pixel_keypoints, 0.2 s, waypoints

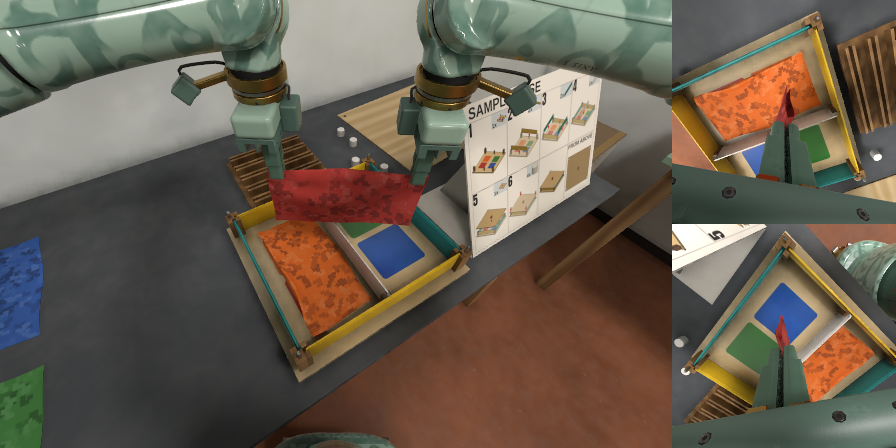R 124 -75 435, 0 62 79, -7 78 -62, 2. L -91 -85 444, 0 62 79, 8 -79 61, 2. Base. Head 0 52. Camera 517, 0 -62 -79

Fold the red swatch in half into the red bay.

R606323471583428480582446474 L431293536449397530443413526 B500500500 E501500
